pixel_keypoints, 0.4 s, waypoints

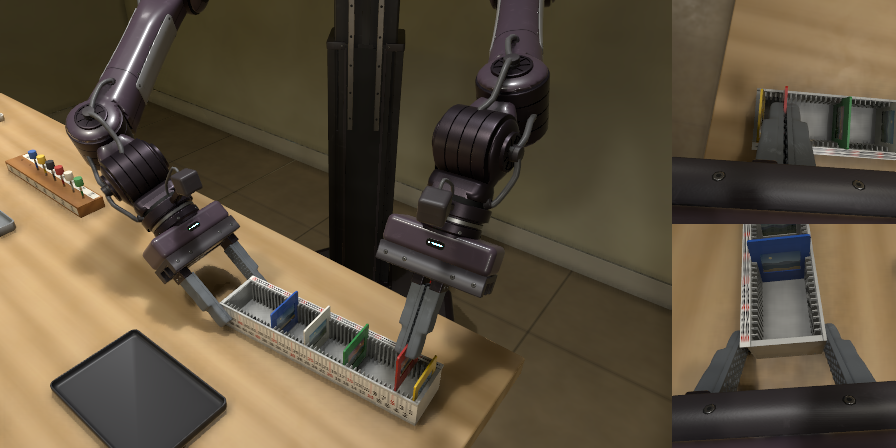R -121 95 695, 63 77 2, -56 47 -68, 62. L 75 121 554, -28 95 13, -83 -31 45, 1. Camera 490, 0 -83 -56

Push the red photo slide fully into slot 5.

R343502500422587495385635505 L609509502566672499580681503
